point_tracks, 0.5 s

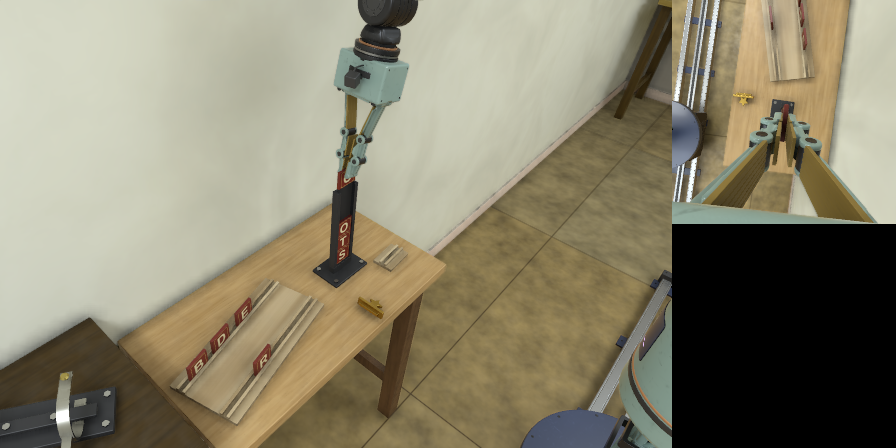R 29 -126 1117, -20 84 50, -74 -46 49, 6. Base. Camera 1679, 4 -76 -65
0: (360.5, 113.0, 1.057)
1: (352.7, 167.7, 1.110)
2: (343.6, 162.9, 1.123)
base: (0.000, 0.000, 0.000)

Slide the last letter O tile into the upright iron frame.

0: (361.1, 118.0, 1.068)
1: (351.4, 171.7, 1.120)
2: (344.5, 167.9, 1.130)
